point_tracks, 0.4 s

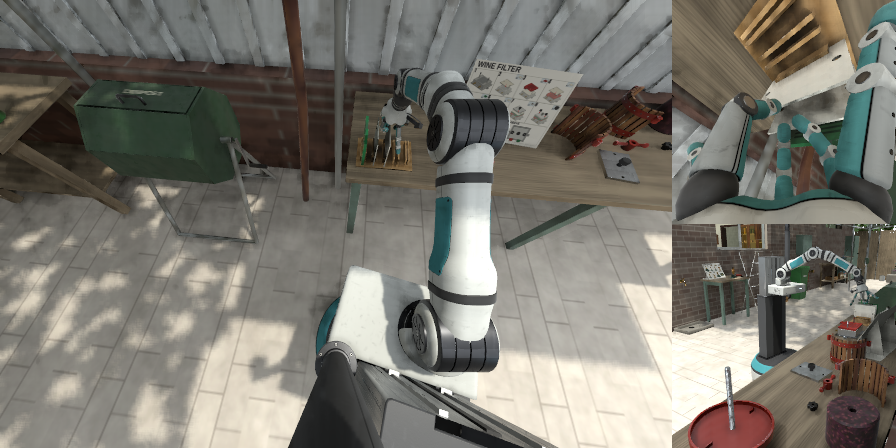R 226 -402 925, 3 10 99, -99 -10 4, 22, tips 0 -19 146, 110 -35 132, 11 15 147, -11 15 147, -113 -37 129. Base. Camera 825, 0 -43 -90
0: (396.8, 107.9, 0.806)
1: (394.9, 126.1, 0.924)
2: (384.7, 125.3, 0.926)
3: (0.000, -0.019, 0.146)
4: (0.110, -0.035, 0.132)
5: (0.011, 0.015, 0.147)
6: (-0.011, 0.015, 0.147)
7: (-0.113, -0.037, 0.129)
base: (0.000, 0.000, 0.000)

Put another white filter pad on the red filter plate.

0: (397.3, 108.1, 0.805)
1: (395.3, 126.2, 0.924)
2: (385.1, 125.4, 0.926)
3: (0.000, -0.019, 0.147)
4: (0.113, -0.036, 0.128)
